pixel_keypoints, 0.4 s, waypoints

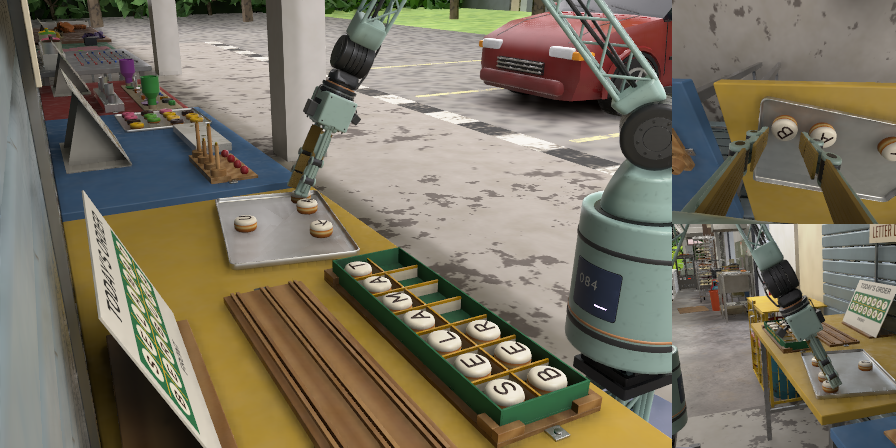R -92 -104 1612, -39 90 20, 31 34 -89, 61. Camera 532, -1 -93 -36

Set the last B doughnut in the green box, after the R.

R481377502459434502467447502
